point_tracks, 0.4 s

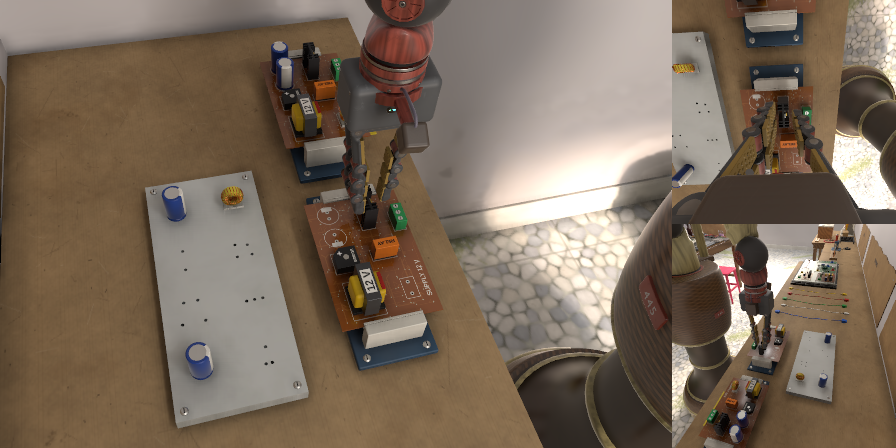R 41 -44 759, -7 59 80, 96 -17 21, 23. Camera 676, 7 -59 -80
0: (382.9, 111.9, 0.662)
1: (352.2, 188.8, 0.754)
2: (386.5, 183.3, 0.763)

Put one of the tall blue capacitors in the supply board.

0: (357.6, 102.3, 0.652)
1: (323.4, 182.4, 0.743)
2: (370.8, 174.9, 0.755)
